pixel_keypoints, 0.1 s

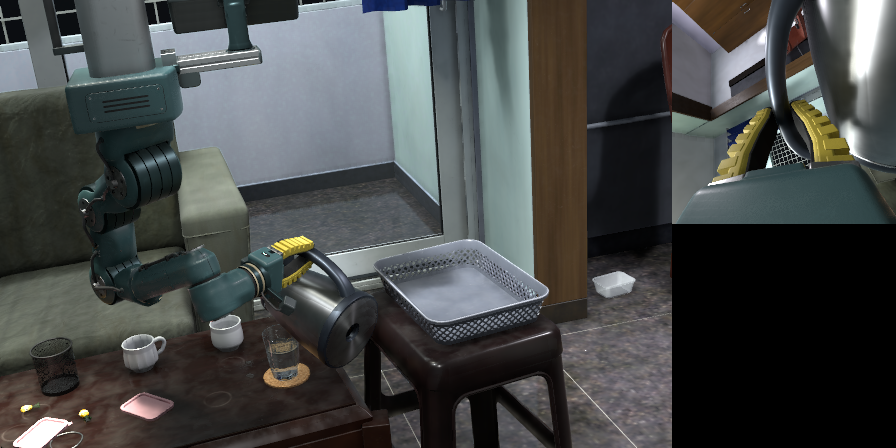R -55 53 1644, 67 -33 67, -7 86 50, 18. Base. Camera 1396, -10 -93 -35

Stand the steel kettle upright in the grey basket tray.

R428578497475533498474551495 B500500500
